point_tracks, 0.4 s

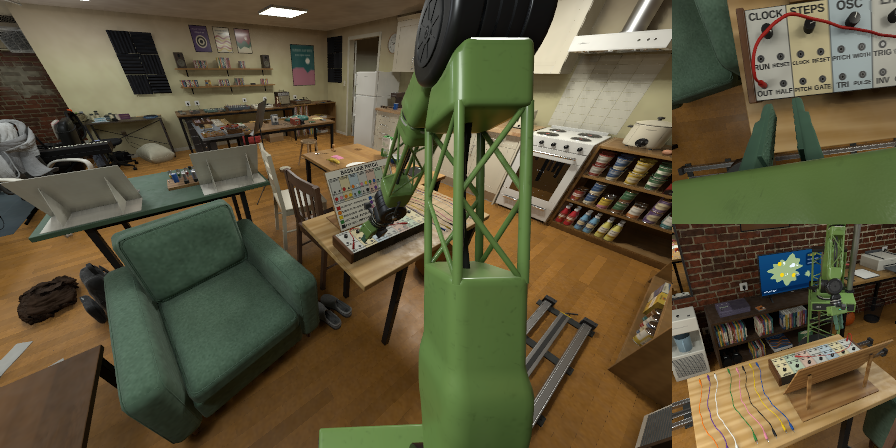R 123 62 917, -21 51 83, 78 -43 46, 22. Base. Head -2 35. Camera 1493, 0 -82 -57
0: (375.4, 223.1, 0.817)
1: (361.2, 240.5, 0.908)
2: (368.6, 235.8, 0.927)
base: (0.000, 0.000, 0.000)
head: (-0.033, 0.606)

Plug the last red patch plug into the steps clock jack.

0: (376.5, 219.6, 0.828)
1: (364.2, 238.9, 0.916)
2: (370.9, 233.7, 0.936)
head: (-0.035, 0.606)
